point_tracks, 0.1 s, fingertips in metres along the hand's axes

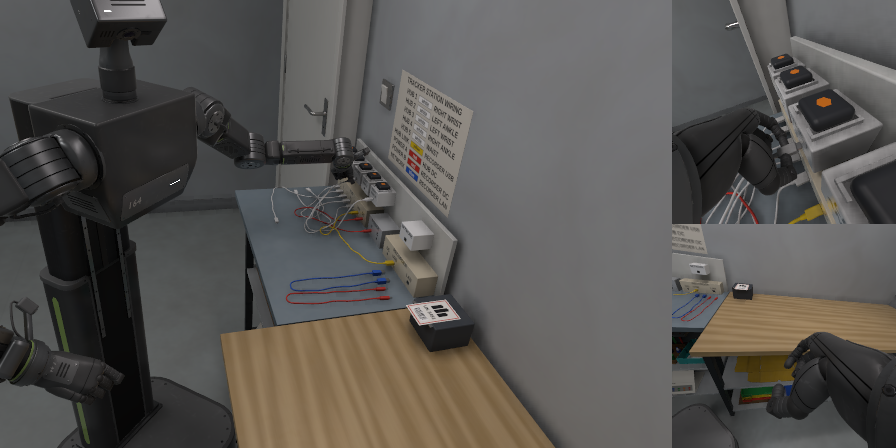R -387 255 816, 0 48 88, 98 16 -9, 14, tips 14 20 90, 14 58 91, 6 36 62, -8 34 55, -18 33 50. L 52 -147 1740, 33 75 57, 37 45 -81, 2, tips 14 -28 89, 18 -48 92, 5 -38 52, -8 -36 46, -18 -36 42. Base. Camera 843, 10 -86 -49
0: (65.8, 359.9, 0.711)
1: (91.0, 375.2, 0.818)
2: (110.5, 379.2, 0.815)
3 thumb: (0.014, 0.020, 0.090)
4 index: (0.014, 0.058, 0.091)
5 middle: (0.006, 0.036, 0.062)
6 ring: (-0.008, 0.034, 0.055)
7 little: (-0.018, 0.033, 0.050)
10: (338.6, 153.0, 1.671)
11: (351.0, 182.6, 1.731)
12: (348.5, 180.2, 1.749)
13 thumb: (0.014, -0.028, 0.089)
14 index: (0.018, -0.048, 0.092)
15 middle: (0.005, -0.038, 0.052)
16 ring: (-0.008, -0.036, 0.046)
17 little: (-0.018, -0.036, 0.042)
base: (0.000, 0.000, 0.000)

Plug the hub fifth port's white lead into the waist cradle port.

0: (65.8, 360.1, 0.711)
1: (91.1, 375.3, 0.818)
2: (110.6, 379.3, 0.815)
5 middle: (0.006, 0.036, 0.061)
10: (339.5, 152.9, 1.671)
11: (351.7, 182.4, 1.732)
12: (349.4, 180.2, 1.748)
13 thumb: (0.017, -0.042, 0.081)
14 index: (0.018, -0.034, 0.083)
15 middle: (0.005, -0.038, 0.053)
16 ring: (-0.008, -0.037, 0.046)
17 little: (-0.019, -0.036, 0.042)
